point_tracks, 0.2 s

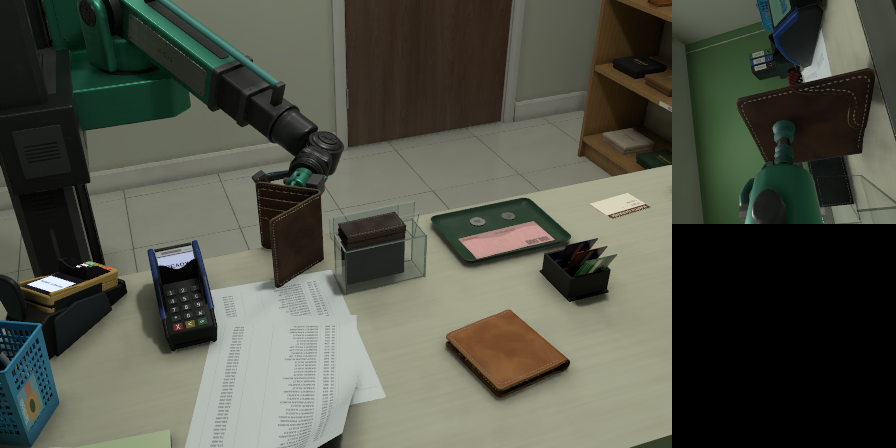R -86 -31 1205, -32 51 -80, 3 85 53, 0. Camera 696, -3 -85 -53
0: (307.8, 170.8, 1.301)
1: (282.0, 198.9, 1.200)
2: (282.8, 209.4, 1.210)

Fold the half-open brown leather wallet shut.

0: (306.1, 167.3, 1.291)
1: (282.1, 198.8, 1.192)
2: (282.8, 209.0, 1.203)
